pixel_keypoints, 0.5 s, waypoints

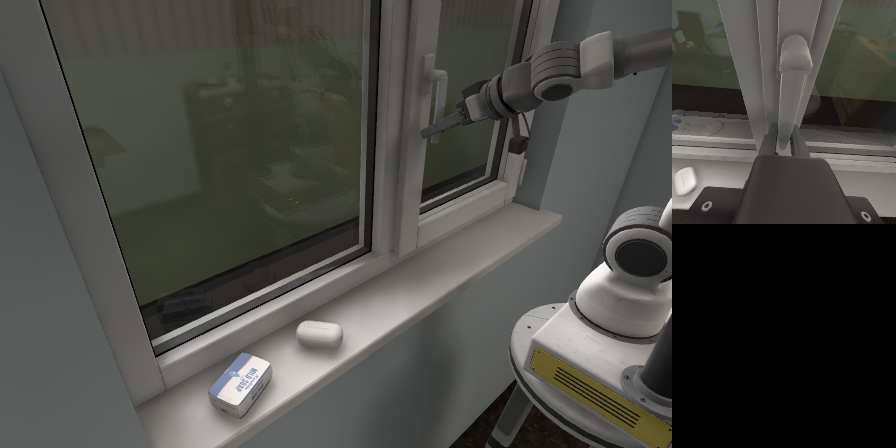R 185 -179 763, -52 15 84, 78 -31 54, 17. Camera 553, -1 -87 -49

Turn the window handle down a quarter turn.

R661315462593366448616354479
